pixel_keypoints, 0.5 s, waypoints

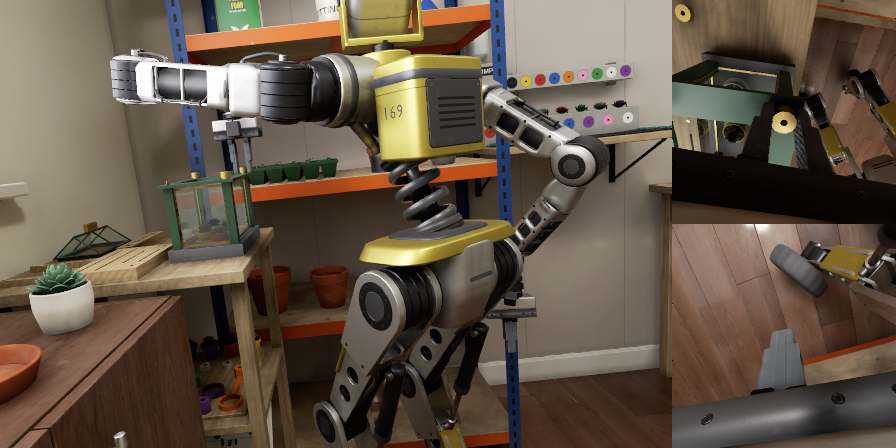R 414 290 1072, 6 100 3, -100 6 7, 0. L -232 -139 1128, 11 98 16, 99 -9 -8, 22. Base. Camera 1033, -10 -98 -17

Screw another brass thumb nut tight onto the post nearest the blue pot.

R670606500679681500666681500 L400343500414414520400418480 B500500500
